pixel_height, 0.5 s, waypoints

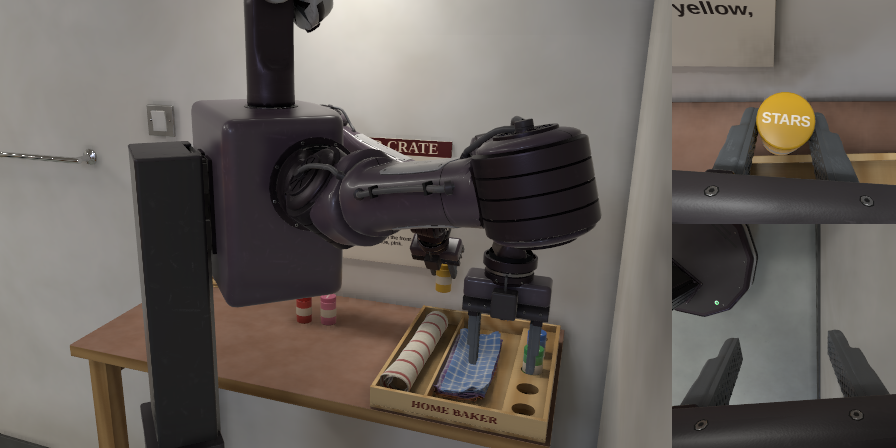R 228 431 810, -1 100 0, 94 1 -35, 66. L 256 542 1451, 29 77 57, 89 0 -45, 37. Base. Camera 672, 0 28 96, 100 0 0

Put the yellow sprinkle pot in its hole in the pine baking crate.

R501358241 L472298139500556500497 B500500500
